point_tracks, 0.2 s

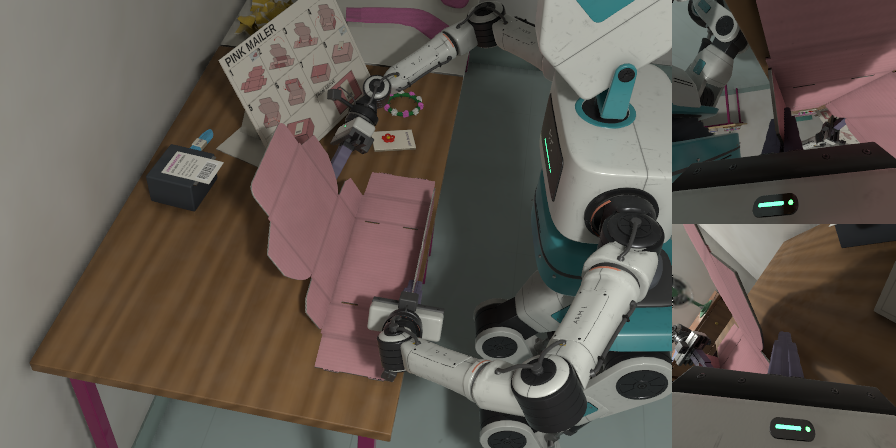R -29 -72 1776, -46 86 -21, -32 6 95, 0. L 152 125 1591, 20 -31 93, -98 -16 15, 3. Base. Camera 1247, 0 -71 -70
0: (347.1, 143.0, 1.802)
1: (323.2, 189.1, 1.766)
2: (320.4, 190.1, 1.785)
10: (406.4, 313.0, 1.480)
11: (407.8, 286.3, 1.593)
12: (419.3, 288.2, 1.590)
base: (0.000, 0.000, 0.000)

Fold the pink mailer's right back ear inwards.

0: (350.8, 139.2, 1.814)
1: (328.9, 187.6, 1.792)
2: (329.0, 189.0, 1.812)
10: (405.7, 315.1, 1.485)
11: (408.0, 288.2, 1.597)
12: (418.2, 289.9, 1.594)
